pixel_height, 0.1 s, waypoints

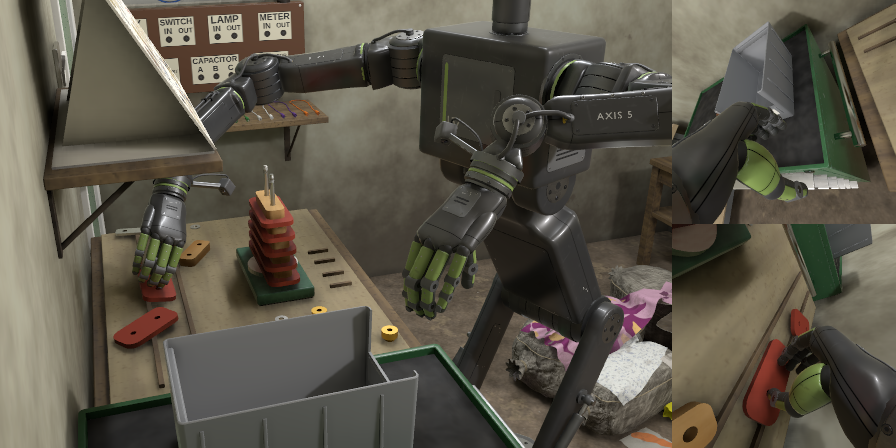R -320 592 1153, -39 91 -16, 32 -3 -95, 33, tips 15 23 124, 21 71 125, 4 71 125, -13 72 121, -28 73 109. L 128 445 818, 1 100 0, 78 -1 62, 78, tips 15 0 124, 21 -93 126, 4 -93 125, -13 -94 122, -27 -93 108. Base. Camera 630, 0 40 92, 100 1 0

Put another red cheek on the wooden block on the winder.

R155277034501492500473t501519496i500491499m500495499l500500500 L440290185500500500501t500500500i500500500m500500500r500501500l500498500 B500500500
